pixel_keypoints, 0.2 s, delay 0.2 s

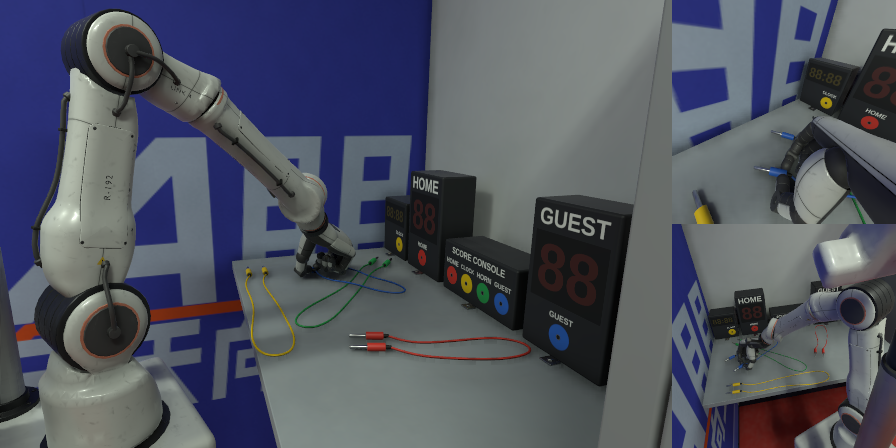R -60 125 1104, -30 81 50, 73 -14 67, 0, tips 25 50 154, 26 79 156, 9 62 101, -14 57 90, -30 56 81. Base. Camera 363, 0 -98 -22

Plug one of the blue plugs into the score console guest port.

R489502492474560494480557493t500503500i500498500m500500493r500501493l500502495
